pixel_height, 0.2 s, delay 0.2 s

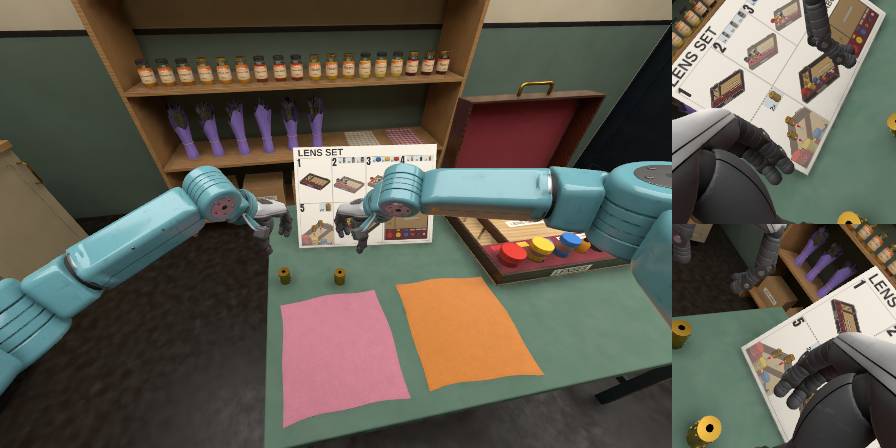R 36 433 424, 0 100 0, -55 0 84, 48, tips 15 15 124, 21 79 125, 4 78 125. L -138 433 424, 0 100 0, -42 0 -91, 48, tips 15 -15 124, 21 -78 126, 4 -78 125. Base. Head -5 42. Camera 596, 0 67 74, 100 0 0

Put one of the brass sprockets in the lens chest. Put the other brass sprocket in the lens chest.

R349241155500500500498t500501500i500499500m500499500 L277241155500500500498t500499500i500501500m500501500 B500500500 E501500
